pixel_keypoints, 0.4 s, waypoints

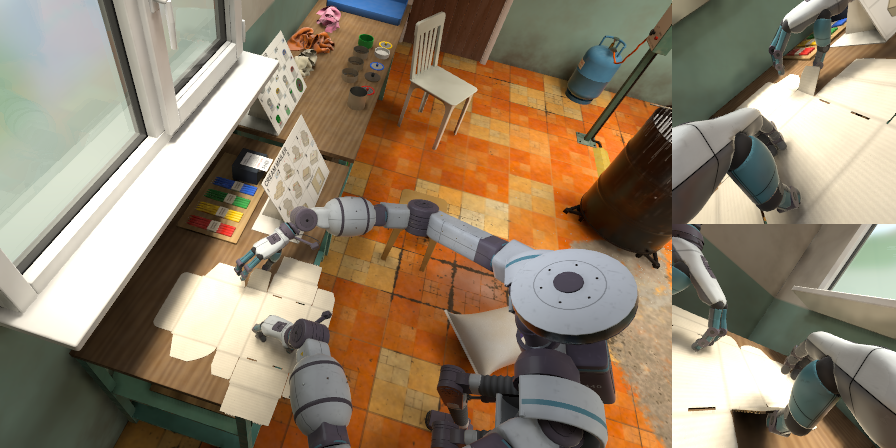R -281 165 1459, -53 75 39, -57 2 -82, 68, tips 23 14 153, 30 102 155, 6 103 154. L -186 372 1364, -12 63 77, 85 46 -24, 67, tips 22 -14 153, 30 -102 154, 6 -101 154. Base. Camera 1328, 13 -63 -77

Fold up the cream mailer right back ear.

R429537476421575474404578479t500500501i500500500m500500500 L442651507453688505429665507t499500500i500499501m500499501 B500500500
